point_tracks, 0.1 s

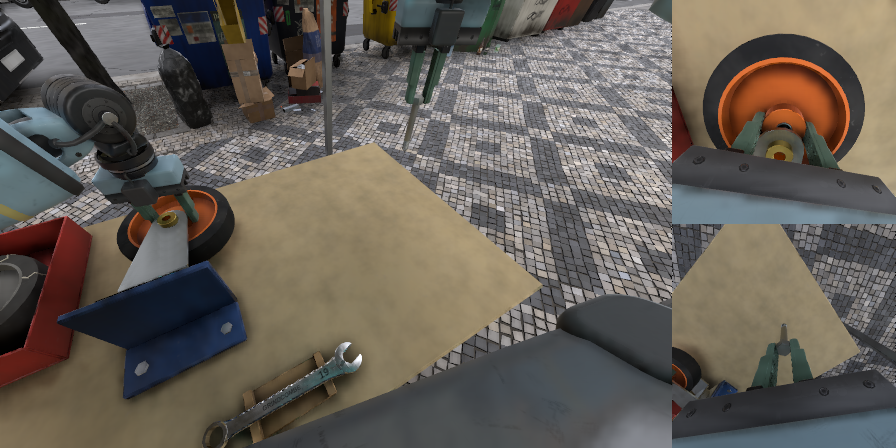R 141 -222 401, -1 65 76, 100 -2 2, 18. L -313 -11 458, -1 65 76, 96 -20 18, 54. Base. Camera 425, 0 -65 -76
0: (442.6, -3.6, 0.310)
1: (406.7, 93.5, 0.401)
2: (428.6, 93.4, 0.402)
10: (135.1, 166.0, 0.367)
11: (194.8, 213.5, 0.465)
12: (153.8, 220.9, 0.451)
base: (0.000, 0.000, 0.000)

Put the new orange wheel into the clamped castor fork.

0: (443.4, -4.4, 0.308)
1: (412.3, 93.2, 0.400)
2: (424.0, 93.1, 0.400)
10: (135.2, 166.2, 0.366)
11: (205.5, 212.2, 0.467)
12: (142.0, 223.6, 0.446)
